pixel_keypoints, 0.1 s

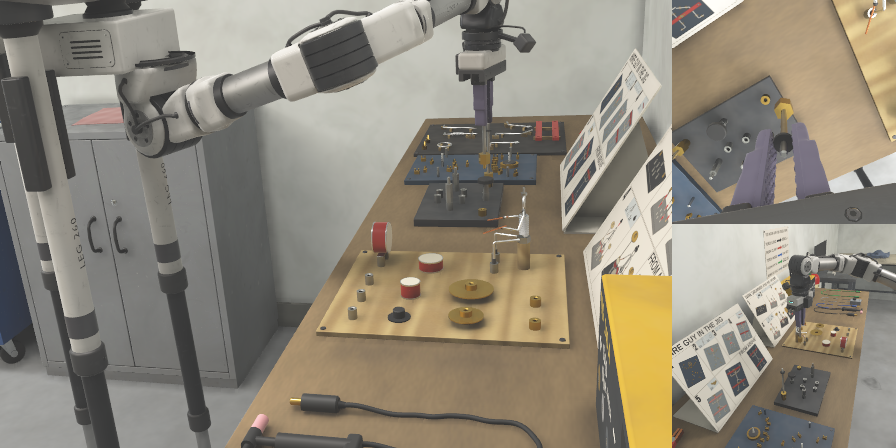R 263 -190 1369, 8 94 34, -51 33 -79, 15. Base. Camera 521, -8 -94 -34

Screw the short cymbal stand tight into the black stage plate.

R641269534645364529641368538
